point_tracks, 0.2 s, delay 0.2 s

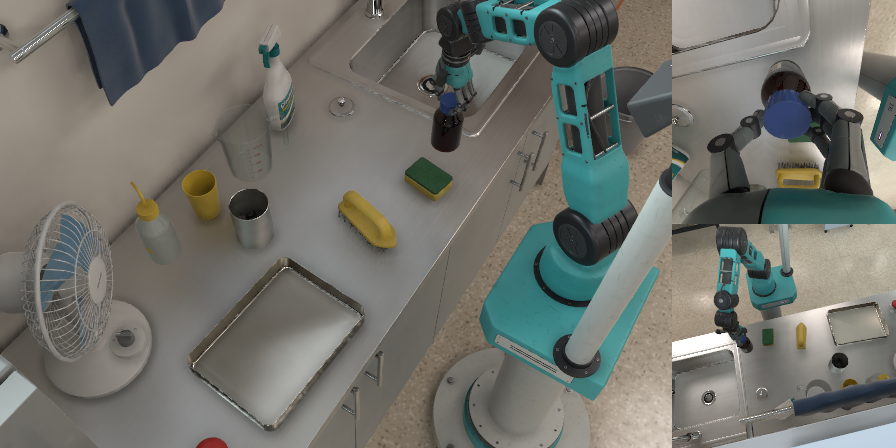R 255 -276 1544, 4 57 82, 74 54 -41, 40, tips 0 -25 121, 19 22 122, 0 30 123, -19 21 122. Camera 1251, -3 -57 -82
0: (454.2, 59.2, 1.446)
1: (438.2, 94.1, 1.557)
2: (459.6, 106.4, 1.532)
3: (0.000, -0.025, 0.121)
4: (0.019, 0.022, 0.122)
5: (0.000, 0.030, 0.123)
6: (-0.019, 0.021, 0.122)

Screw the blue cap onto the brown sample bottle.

0: (454.8, 59.0, 1.446)
1: (437.7, 93.3, 1.557)
2: (460.6, 106.7, 1.531)
3: (0.000, -0.027, 0.120)
4: (0.019, 0.023, 0.122)
5: (0.000, 0.031, 0.123)
6: (-0.019, 0.023, 0.122)
